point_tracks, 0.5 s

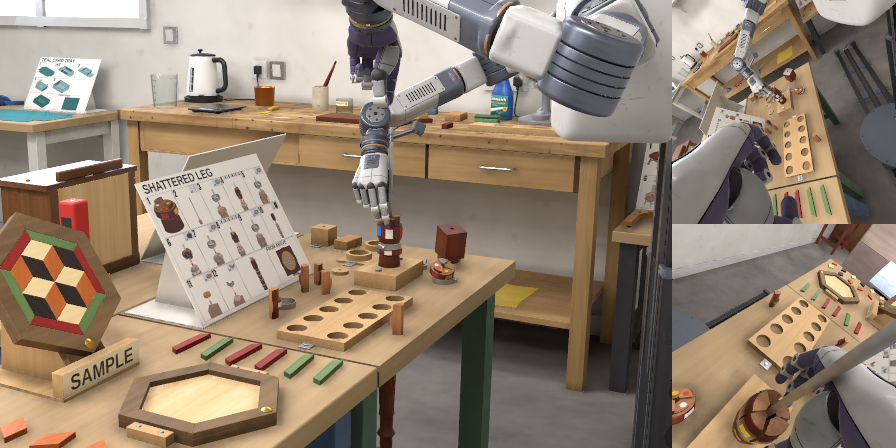R 107 -17 2053, 17 96 24, -27 28 -92, 54, tips 10 2 124, 26 82 126, 7 59 126, -10 42 60, -21 40 54. L 71 -165 1357, 0 97 23, -17 23 -96, 23, tips 16 -21 107, 17 -73 108, 6 -44 74, -10 -40 66, -21 -39 59. Base. Camera 587, 0 -97 -23
0: (375.2, 161.7, 2.025)
1: (387.8, 210.6, 2.087)
2: (380.5, 219.7, 2.019)
3: (0.010, 0.002, 0.124)
4: (0.026, 0.082, 0.126)
5: (0.007, 0.059, 0.126)
6: (-0.010, 0.042, 0.060)
7: (-0.021, 0.040, 0.054)
10: (385.5, 23.4, 1.329)
11: (382.3, 110.0, 1.337)
12: (385.8, 106.7, 1.378)
13: (0.016, -0.021, 0.107)
14: (0.017, -0.073, 0.108)
15: (0.006, -0.044, 0.074)
16: (-0.010, -0.040, 0.066)
17: (-0.021, -0.039, 0.059)
base: (0.000, 0.000, 0.000)

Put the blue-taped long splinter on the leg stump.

0: (375.2, 162.2, 2.025)
1: (388.1, 210.8, 2.090)
2: (380.4, 220.4, 2.018)
3: (0.009, 0.002, 0.124)
5: (0.007, 0.067, 0.124)
7: (-0.021, 0.040, 0.055)
10: (385.4, 23.4, 1.330)
11: (382.2, 109.9, 1.337)
12: (385.7, 106.7, 1.378)
13: (0.017, -0.020, 0.106)
15: (0.007, -0.044, 0.074)
